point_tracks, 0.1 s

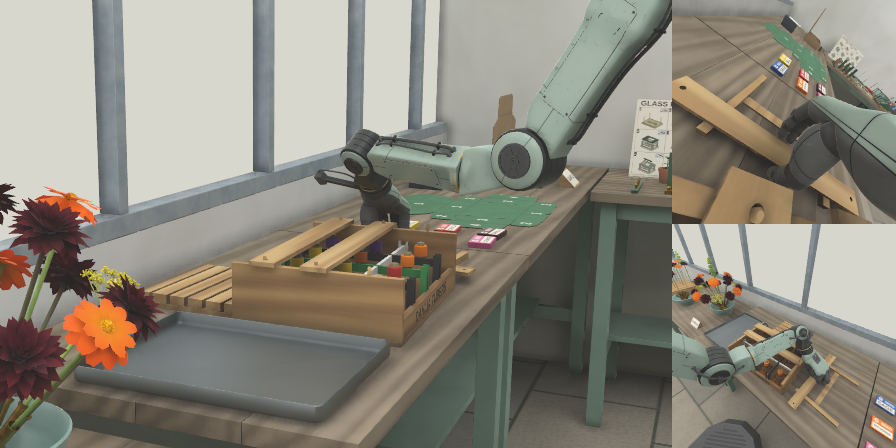R 91 62 1904, 0 97 23, 45 -21 87, 54, tips 20 19 148, 31 92 150, 8 93 150, -13 48 80. Base. Camera 467, 1 -98 -20
0: (379.8, 196.1, 1.876)
1: (371.8, 257.6, 1.871)
2: (386.7, 249.1, 1.936)
3: (0.020, 0.019, 0.148)
4: (0.031, 0.092, 0.150)
5: (0.008, 0.093, 0.150)
6: (-0.013, 0.048, 0.080)
base: (0.000, 0.000, 0.000)

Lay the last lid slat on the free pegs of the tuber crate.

0: (379.9, 198.6, 1.877)
1: (371.6, 260.1, 1.872)
2: (386.6, 251.4, 1.937)
